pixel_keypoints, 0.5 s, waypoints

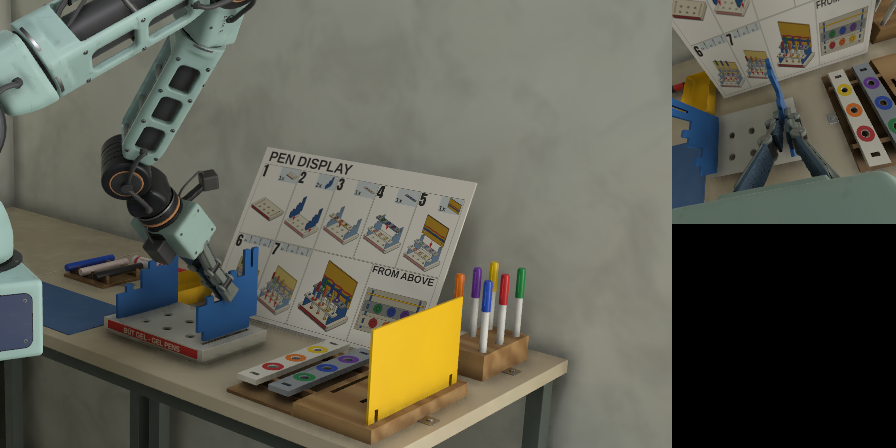R -170 95 1664, 39 61 69, 78 18 -60, 5. Base. Camera 567, 5 -97 -23

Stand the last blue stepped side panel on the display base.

R347532502381601501390606502 B500500500
